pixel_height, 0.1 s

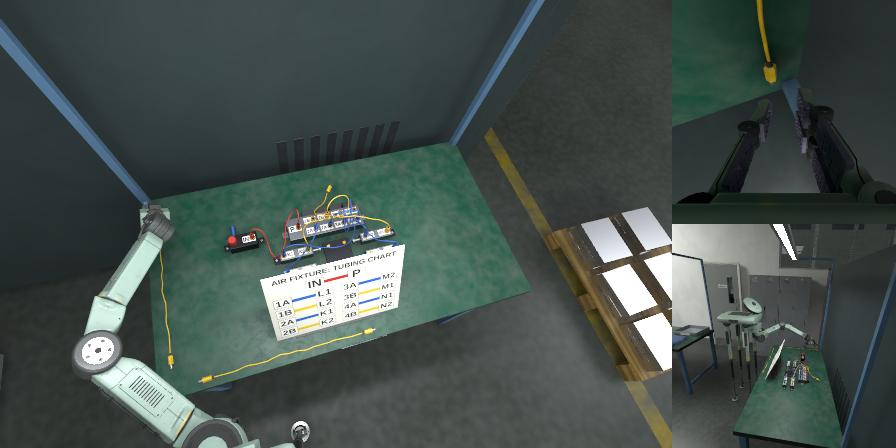R -559 1124 568, -45 66 60, -89 -37 -27, 27. Base. Camera 1189, 7 90 43, 100 -8 0

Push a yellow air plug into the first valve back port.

R154211041499501500500 B500500500
